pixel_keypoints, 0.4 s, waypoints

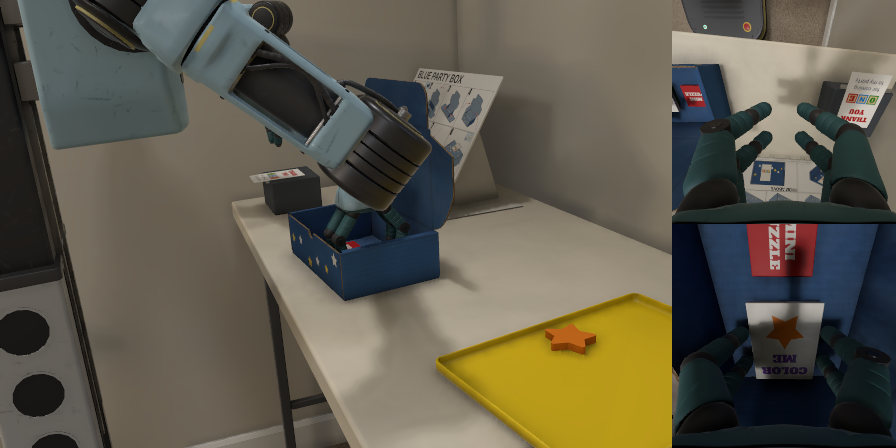R 51 50 1016, 9 95 30, 93 -19 33, 74, tips 19 -44 131, 19 46 131, -19 46 131, -19 -45 131. L -102 -172 1253, 9 95 30, -35 -25 90, 25, tips 19 21 131, 19 -21 131, -19 -21 131, -19 21 131. Base. Camera 389, -9 -95 -30

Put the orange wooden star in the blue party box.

R523402486499522485558504489t500494500i500504500m500504500r500495500 L440276500444366502451370498t500500500i500500500m500500500r500500500 B500500500
